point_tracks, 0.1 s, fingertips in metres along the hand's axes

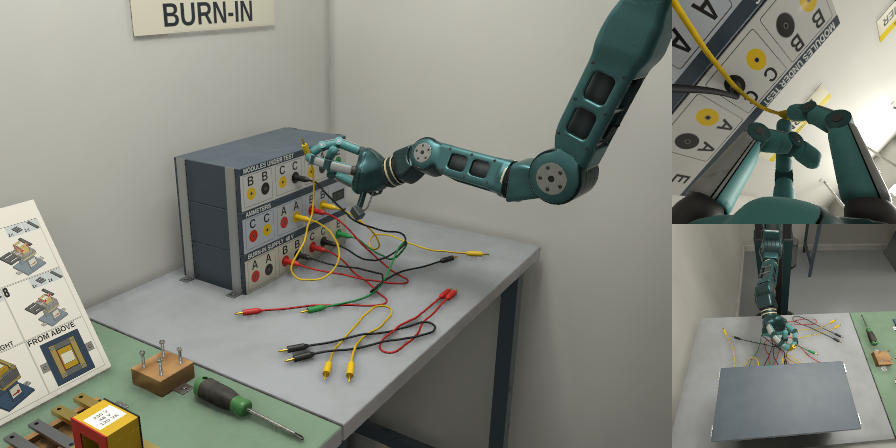R -46 -134 1364, -96 -25 14, 10 -74 -66, 19, tips 0 30 106, 11 6 150, -10 6 150. Base. Camera 1441, -1 -94 -34
0: (369.3, 171.3, 1.347)
1: (311.5, 164.5, 1.377)
2: (313.0, 149.0, 1.351)
3 thumb: (0.000, 0.030, 0.106)
4 index: (0.011, 0.006, 0.150)
5 middle: (-0.010, 0.006, 0.150)
base: (0.000, 0.000, 0.000)

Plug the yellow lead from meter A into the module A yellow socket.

0: (373.1, 166.1, 1.350)
1: (319.7, 160.6, 1.403)
2: (318.7, 145.2, 1.377)
4 index: (-0.010, -0.006, 0.134)
5 middle: (0.011, -0.006, 0.134)
